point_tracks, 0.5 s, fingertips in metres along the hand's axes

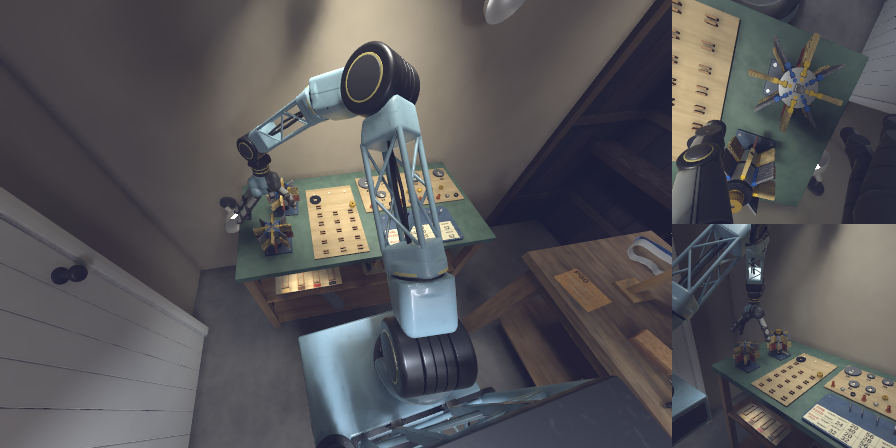R -261 -60 968, -1 69 73, -90 31 -30, 152, tips 0 -92 176, 30 124 157, 0 90 178, -30 124 158. Camera 903, 0 -62 -79
0: (263.9, 184.0, 0.881)
1: (290.6, 202.1, 0.994)
2: (248.3, 214.4, 0.942)
3 thumb: (0.000, -0.092, 0.176)
4 index: (0.030, 0.124, 0.157)
5 middle: (0.000, 0.090, 0.178)
6 ring: (-0.030, 0.124, 0.158)

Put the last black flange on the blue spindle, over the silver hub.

0: (272.9, 179.0, 0.898)
1: (294.4, 204.6, 0.985)
2: (259.6, 200.4, 0.990)
3 thumb: (0.000, -0.075, 0.176)
5 middle: (0.000, 0.071, 0.178)
6 ring: (-0.030, 0.125, 0.157)
